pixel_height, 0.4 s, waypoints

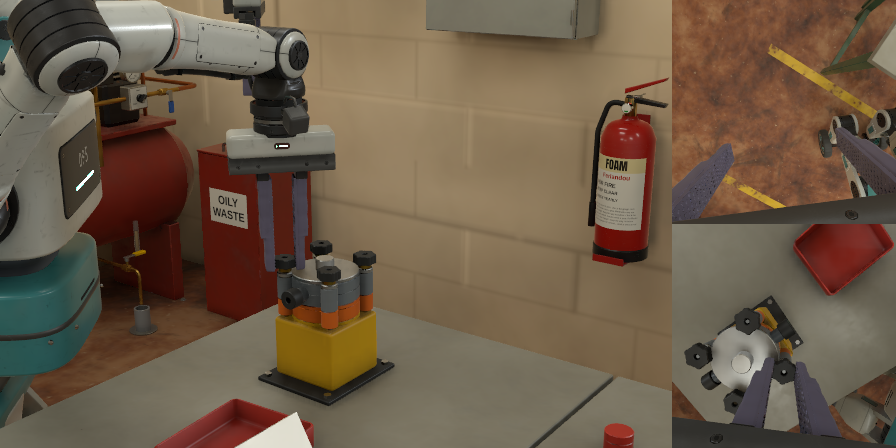R -71 409 1162, 0 100 0, -99 0 -14, 26. L -153 277 1742, 0 100 0, 1 0 -100, 128. Camera 572, 0 30 95, 100 2 0

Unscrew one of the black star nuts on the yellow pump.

R284258163499394500474 L252081296
